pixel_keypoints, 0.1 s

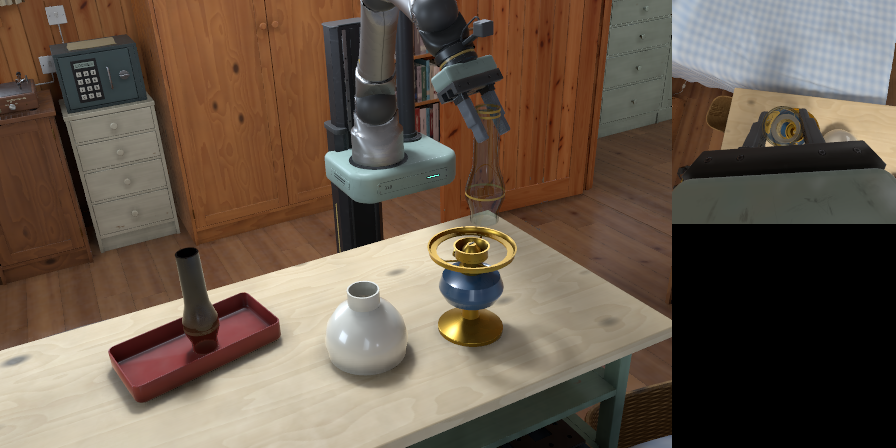R 260 -157 1094, 41 91 -8, -80 32 -50, 43. Base. Camera 1567, -8 -89 -45

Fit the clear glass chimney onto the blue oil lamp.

R612277501653366498629379502 B500500500
